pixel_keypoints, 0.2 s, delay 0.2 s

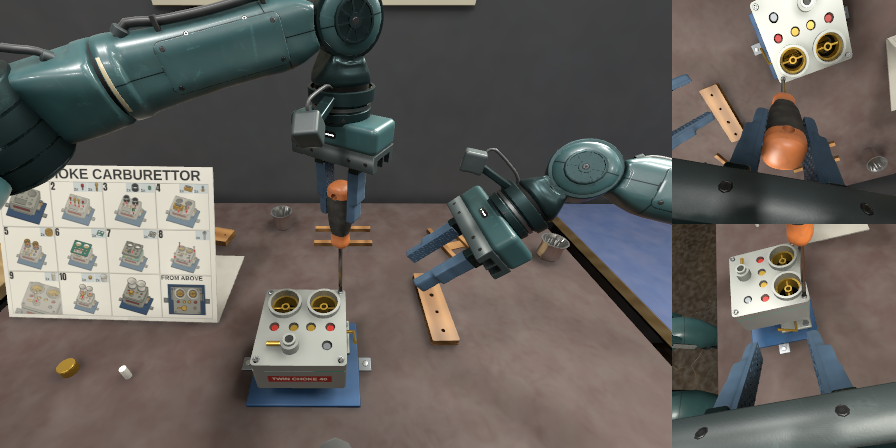R 117 59 419, -72 55 42, 0 -61 79, 43. L 6 -22 404, 0 80 60, -83 -33 45, 31. Base. Head 0 37. Camera 519, 0 -80 -60

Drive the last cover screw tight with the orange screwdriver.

R665490500 L504331488496470462510470520 B500500500
